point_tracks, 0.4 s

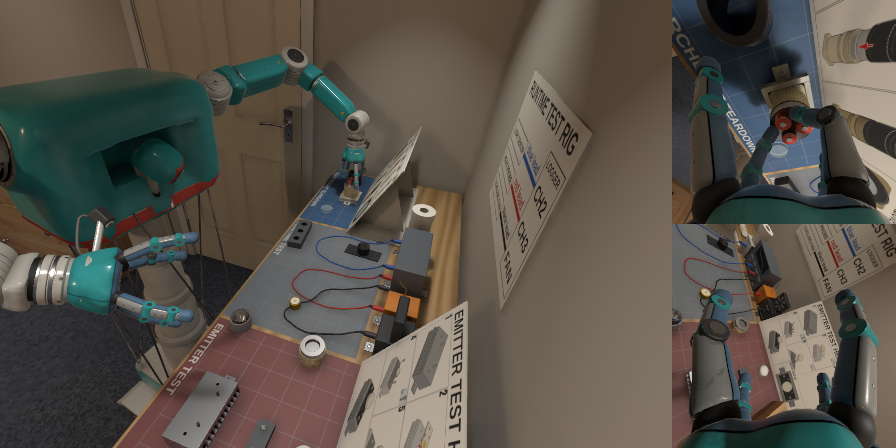R -222 84 472, 85 11 51, 42 45 -79, 126, tips 0 -73 123, 72 0 123, 0 72 123, -72 0 123. L 60 -180 1261, -6 81 58, 98 -5 17, 21, tips 0 17 123, 82 0 119, 0 -17 123, -77 0 121. Base. Camera 664, 5 -81 -58
0: (76.2, 279.1, 0.411)
1: (178.7, 254.7, 0.530)
2: (183.5, 315.0, 0.415)
3: (0.000, -0.073, 0.123)
4: (0.072, 0.000, 0.123)
5: (0.000, 0.072, 0.123)
6: (-0.072, 0.000, 0.123)
10: (353.7, 146.7, 1.191)
11: (355.9, 176.2, 1.264)
12: (345.4, 176.4, 1.257)
13: (0.000, 0.017, 0.123)
14: (0.082, 0.000, 0.119)
15: (0.000, -0.017, 0.123)
16: (-0.077, 0.000, 0.121)
base: (0.000, 0.000, 0.000)

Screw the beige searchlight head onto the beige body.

0: (76.3, 279.2, 0.411)
1: (178.8, 254.8, 0.530)
2: (183.6, 315.2, 0.415)
10: (353.9, 143.0, 1.181)
11: (356.2, 172.9, 1.254)
12: (345.5, 173.2, 1.247)
14: (0.084, 0.000, 0.118)
15: (0.000, -0.018, 0.123)
16: (-0.079, 0.000, 0.120)
